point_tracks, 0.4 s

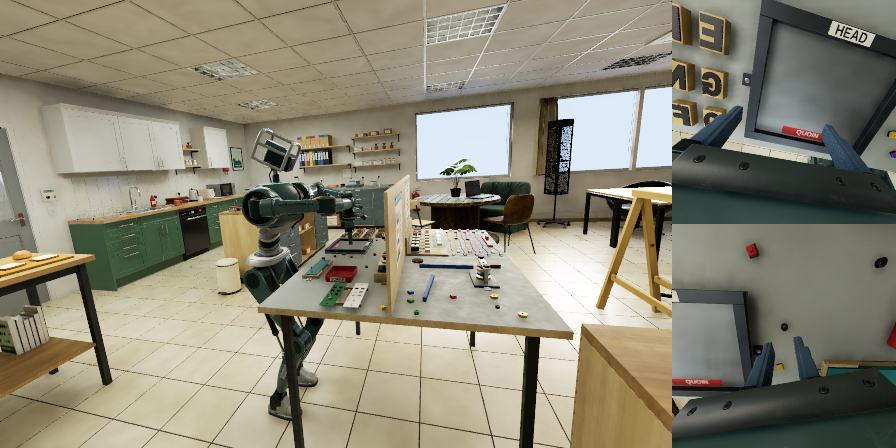R 79 96 1622, 7 98 18, -3 19 -98, 28. L 80 28 1901, 7 98 19, -27 20 -94, 110. Base. Camera 492, -7 -98 -19
0: (348.2, 219.0, 1.600)
1: (349.5, 239.6, 1.645)
2: (349.6, 241.8, 1.598)
10: (346.4, 208.8, 1.879)
11: (345.2, 229.6, 1.840)
12: (349.8, 225.3, 1.962)
base: (0.000, 0.000, 0.000)

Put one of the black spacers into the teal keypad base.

0: (348.4, 220.1, 1.601)
1: (349.6, 240.6, 1.647)
2: (349.8, 242.8, 1.600)
10: (346.5, 208.9, 1.879)
11: (345.3, 229.6, 1.840)
12: (349.8, 225.4, 1.963)
